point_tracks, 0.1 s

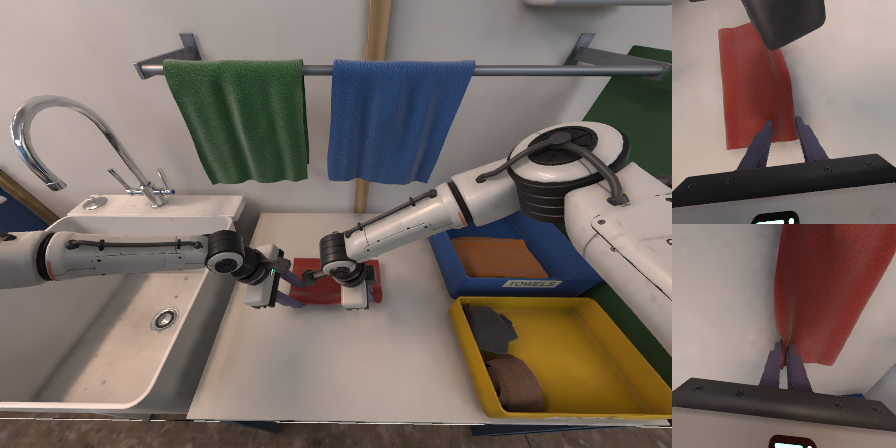R 85 187 594, 32 52 79, 2 -84 54, 11. L -102 188 597, 38 54 76, -2 82 -57, 43. Base. Head 0 45. Camera 1358, 0 -71 -71
0: (356.0, 278.9, 0.499)
1: (367.4, 299.5, 0.586)
2: (366.7, 287.7, 0.603)
10: (270.1, 277.7, 0.506)
11: (295.4, 305.6, 0.579)
12: (298.3, 282.1, 0.615)
base: (0.000, 0.000, 0.000)
head: (0.000, 0.787)

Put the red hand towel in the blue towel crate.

0: (356.0, 279.0, 0.500)
1: (367.3, 299.1, 0.587)
2: (366.7, 288.2, 0.603)
10: (270.4, 276.3, 0.509)
11: (295.6, 304.4, 0.582)
12: (298.4, 281.0, 0.617)
head: (0.002, 0.787)
